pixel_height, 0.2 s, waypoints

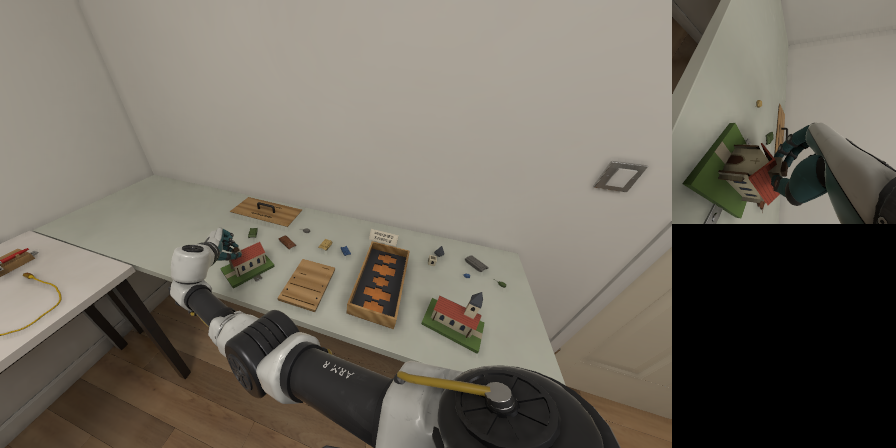R -305 551 588, 47 69 55, -65 -15 75, 17, tips 15 29 124, 25 62 126, 6 61 125, -10 43 56, -22 41 51. Base. Head -40 34. Camera 649, 2 60 80, 100 -3 0

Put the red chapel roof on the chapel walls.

R235251092500500500485t503522493i497485495m500492496r500500500l500500500 B500500500
